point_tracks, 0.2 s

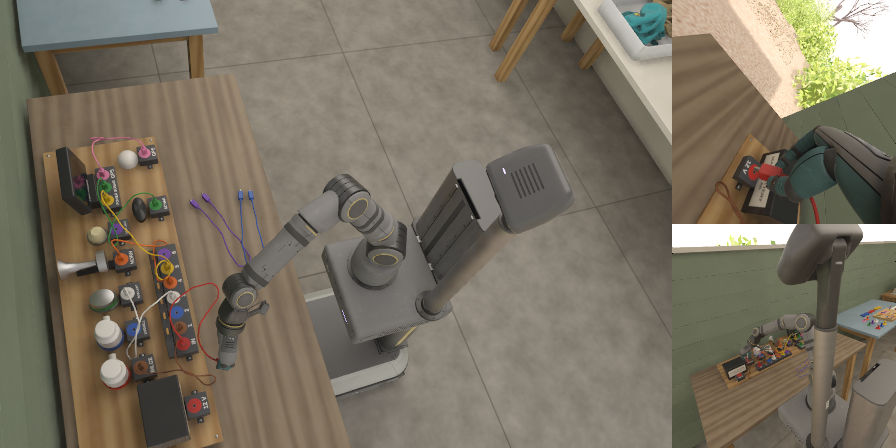R -272 324 1330, -41 43 80, 4 89 -46, 4, tips 13 27 104, 14 49 106, 6 38 53. Base. Camera 1556, 17 -46 -87
0: (234.2, 346.4, 1.234)
1: (221.0, 354.4, 1.335)
2: (220.5, 364.3, 1.325)
3: (0.013, 0.027, 0.104)
4: (0.014, 0.049, 0.106)
5: (0.006, 0.038, 0.053)
base: (0.000, 0.000, 0.000)

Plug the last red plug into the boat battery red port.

0: (228.8, 370.1, 1.241)
1: (204.9, 376.4, 1.328)
2: (204.4, 385.0, 1.319)
3: (0.015, 0.044, 0.099)
4: (0.016, 0.033, 0.099)
5: (0.006, 0.037, 0.053)
